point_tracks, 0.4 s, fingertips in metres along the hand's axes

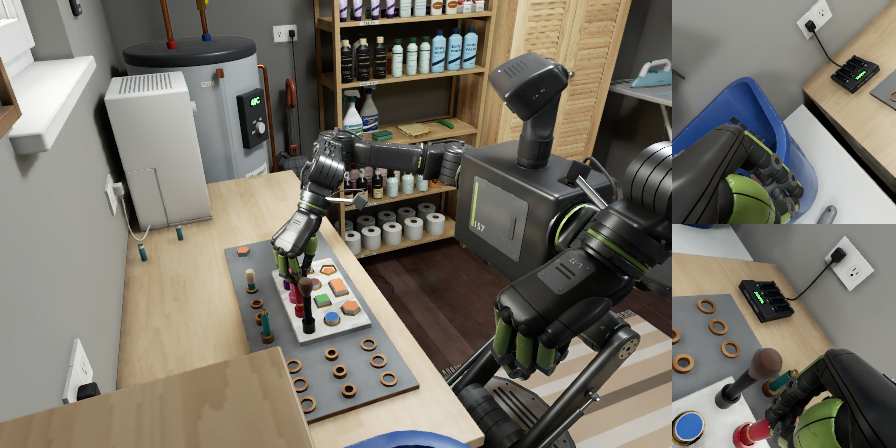R -73 112 931, 1 88 48, -65 38 -66, 0, tips 14 41 123, 24 50 125, 6 50 123, -10 40 63, -21 39 57. L 196 145 479, 3 88 48, 97 -14 19, 0, tips 15 -41 123, 24 -49 125, 6 -50 125, -10 -41 61, -22 -40 55. Camera 674, -3 -87 -49
0: (296.2, 226.5, 0.873)
1: (302.8, 275.5, 0.937)
2: (296.0, 279.9, 0.924)
3 thumb: (0.014, 0.041, 0.123)
4 index: (0.024, 0.050, 0.125)
5 middle: (0.006, 0.050, 0.123)
6 ring: (-0.010, 0.040, 0.063)
7 little: (-0.021, 0.039, 0.057)
10: (542.6, 266.2, 0.422)
11: (529.6, 358.9, 0.481)
12: (512.6, 362.6, 0.478)
13 thumb: (0.015, -0.041, 0.123)
14 index: (0.024, -0.049, 0.125)
15 middle: (0.006, -0.050, 0.125)
16 ring: (-0.010, -0.041, 0.061)
17 little: (-0.022, -0.040, 0.055)

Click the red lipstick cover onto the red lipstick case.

0: (293.5, 220.4, 0.864)
1: (301.2, 269.7, 0.930)
2: (294.3, 274.3, 0.917)
3 thumb: (0.017, 0.053, 0.119)
4 index: (0.022, 0.044, 0.122)
5 middle: (0.006, 0.048, 0.122)
6 ring: (-0.010, 0.041, 0.058)
7 little: (-0.021, 0.040, 0.053)
10: (539.2, 268.4, 0.421)
11: (526.9, 361.0, 0.481)
12: (509.8, 364.7, 0.477)
13 thumb: (0.016, -0.044, 0.123)
14 index: (0.023, -0.049, 0.124)
15 middle: (0.006, -0.049, 0.124)
17 little: (-0.021, -0.040, 0.055)
